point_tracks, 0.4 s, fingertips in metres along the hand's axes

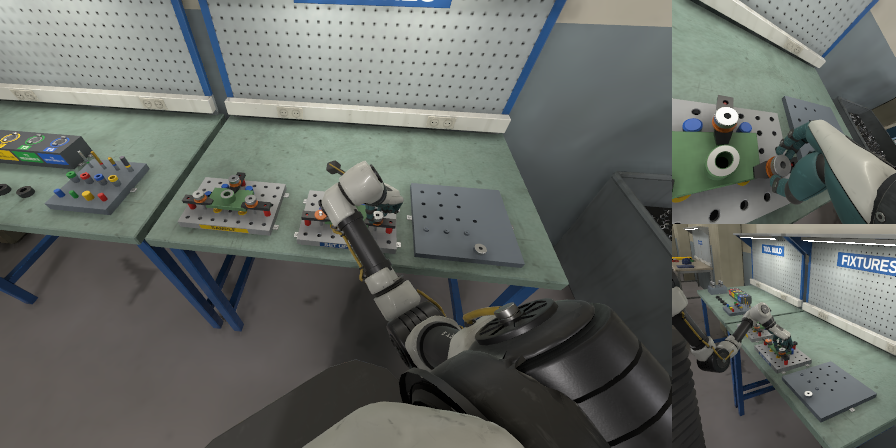R 114 -25 784, 0 64 77, 69 -56 47, 29, tips 15 24 124, 24 68 126, 5 68 125, -10 41 57, -22 41 51. Base. Head -30 50. Camera 1535, 0 -64 -77
0: (381.9, 181.2, 0.691)
1: (370.7, 218.8, 0.772)
2: (381.8, 209.1, 0.795)
3 thumb: (0.015, 0.024, 0.124)
4 index: (0.024, 0.068, 0.126)
5 middle: (0.005, 0.068, 0.125)
6 ring: (-0.010, 0.041, 0.057)
7 little: (-0.022, 0.041, 0.051)
base: (0.000, 0.000, 0.000)
head: (-0.522, 0.871)

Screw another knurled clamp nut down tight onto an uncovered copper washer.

0: (382.5, 181.3, 0.690)
1: (379.7, 222.2, 0.764)
2: (374.4, 206.6, 0.801)
3 thumb: (0.015, 0.020, 0.124)
4 index: (0.024, 0.073, 0.125)
5 middle: (0.006, 0.073, 0.125)
6 ring: (-0.010, 0.041, 0.065)
7 little: (-0.022, 0.039, 0.057)
